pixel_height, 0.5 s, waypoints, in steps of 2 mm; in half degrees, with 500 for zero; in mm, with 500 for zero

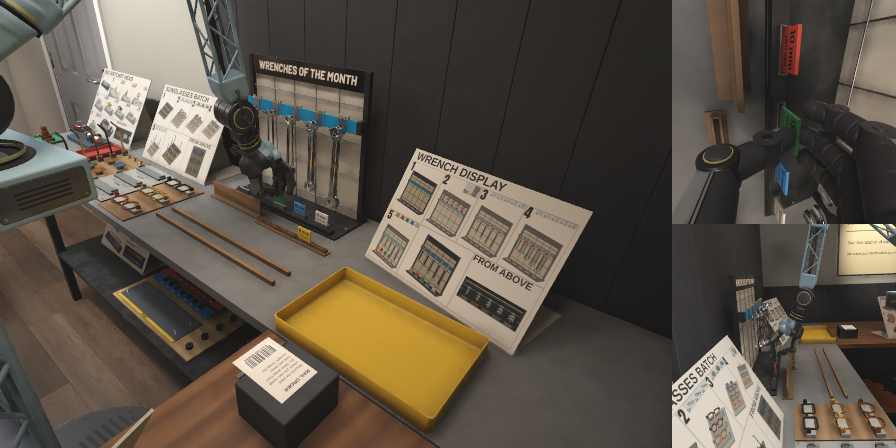R -165 510 1113, 28 91 32, 58 -42 70, 0, tips 0 0 169, 30 27 179, 0 22 180, -30 27 179. Camera 1437, 1 48 88, 100 -3 0

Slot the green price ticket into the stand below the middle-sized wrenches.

R275196455501500501500t500501500i500500500m500496499r500500500
